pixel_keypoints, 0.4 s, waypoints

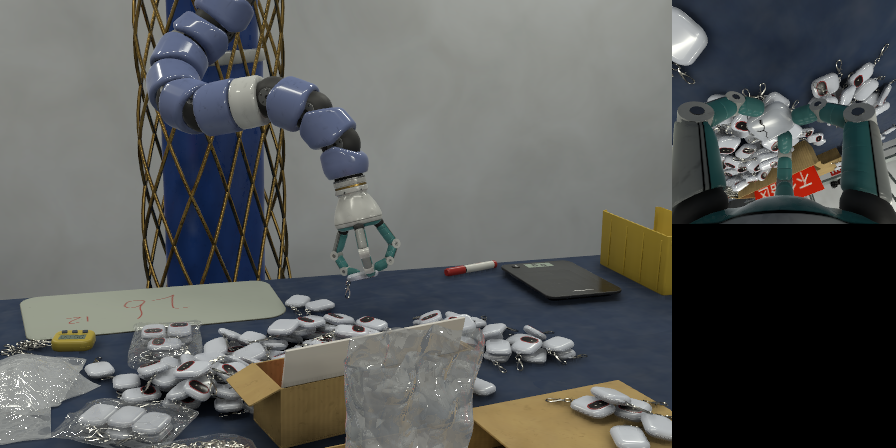R 64 92 1566, 23 97 2, 80 -17 -58, 34, tips 0 -32 133, 15 9 129, -22 14 132. Camera 1323, 1 -97 -25

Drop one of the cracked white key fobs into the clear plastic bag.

R520436412536544395548532391t500507497i500500500m504492497
